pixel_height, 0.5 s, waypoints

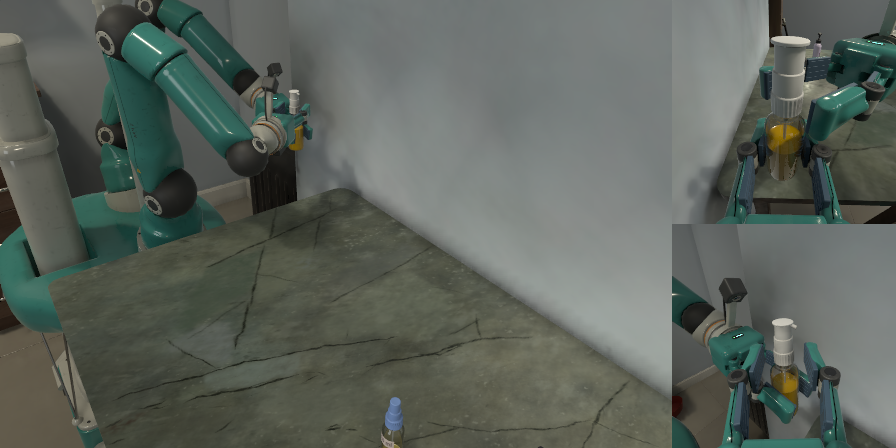R -91 381 1071, 27 -1 96, 96 0 -27, 43. L -82 433 1072, 55 21 -81, -82 -1 -57, 31. Camera 595, 0 52 85, 100 0 0

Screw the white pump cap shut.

R294107219455457503500 L298133162500500500491
